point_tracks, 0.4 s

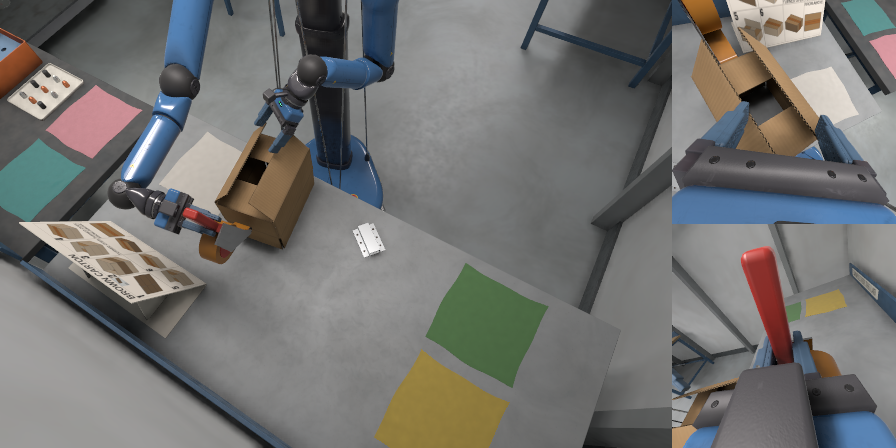R -294 3 1006, 94 34 -2, -34 93 -17, 26. L -190 -246 1170, -59 60 54, -45 -80 40, 94. Base. Camera 1239, -5 -43 -90
0: (164.4, 207.3, 1.009)
1: (215.2, 215.3, 1.010)
2: (207.7, 233.3, 1.002)
10: (289.3, 101.3, 1.106)
11: (258.5, 119.8, 1.193)
12: (274.5, 149.1, 1.147)
base: (0.000, 0.000, 0.000)

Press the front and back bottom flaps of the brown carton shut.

0: (167.0, 210.9, 1.029)
1: (214.8, 223.4, 1.027)
2: (211.6, 231.2, 1.024)
10: (289.2, 101.1, 1.115)
11: (258.0, 120.5, 1.199)
12: (275.3, 149.0, 1.154)
